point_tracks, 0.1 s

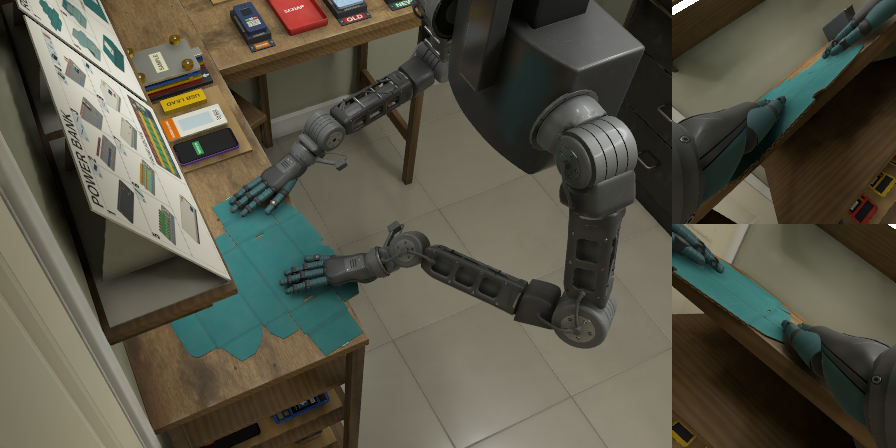R -150 -35 1730, -29 74 60, -73 23 -64, 32, tips 55 103 75, 26 145 95, 4 155 100, -18 146 96. L -20 141 1597, -36 60 71, 92 13 36, 31, tips 55 -104 74, 27 -145 96, 5 -155 100, -17 -146 96. Base. Camera 2110, 0 -60 -80
0: (284.0, 168.0, 1.657)
1: (279.8, 205.8, 1.746)
2: (262.5, 210.7, 1.713)
3: (0.055, 0.103, 0.075)
4: (0.026, 0.145, 0.095)
5: (0.004, 0.155, 0.100)
6: (-0.018, 0.146, 0.096)
10: (346.6, 256.7, 1.511)
11: (336.7, 289.2, 1.606)
12: (314.9, 286.8, 1.588)
13: (0.055, -0.104, 0.074)
14: (0.027, -0.145, 0.096)
15: (0.005, -0.155, 0.100)
16: (-0.017, -0.146, 0.096)
base: (0.000, 0.000, 0.000)

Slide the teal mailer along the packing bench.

0: (289.4, 180.1, 1.639)
1: (285.5, 217.6, 1.728)
2: (269.3, 223.5, 1.696)
4: (0.027, 0.143, 0.098)
5: (0.005, 0.152, 0.104)
6: (-0.018, 0.144, 0.099)
10: (358.3, 267.7, 1.497)
11: (348.1, 300.4, 1.590)
12: (327.2, 299.2, 1.572)
14: (0.026, -0.143, 0.098)
15: (0.004, -0.151, 0.104)
16: (-0.017, -0.144, 0.098)
